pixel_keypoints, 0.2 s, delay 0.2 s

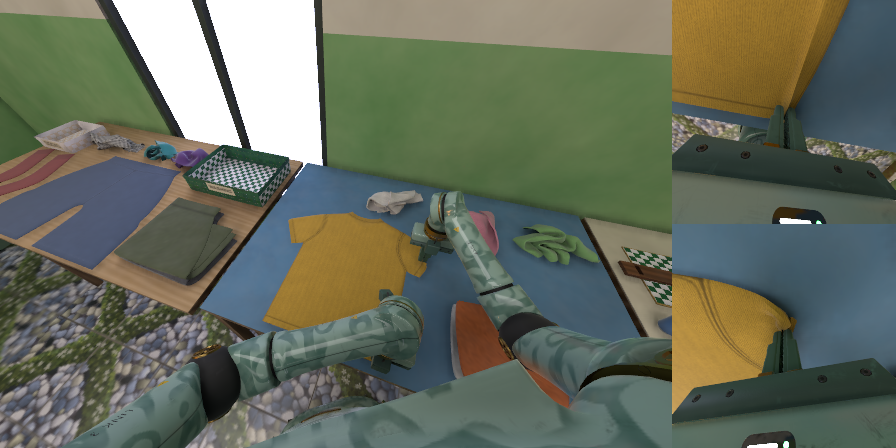R 267 102 687, 1 67 74, 95 24 -22, 2. L 95 301 512, -1 67 75, 94 25 -22, 4. Base. Head -14 49. Camera 1378, 0 -66 -75

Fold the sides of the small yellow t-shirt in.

R597512504579547505589552502 L547673508542696508535692505 B500500500 E499500
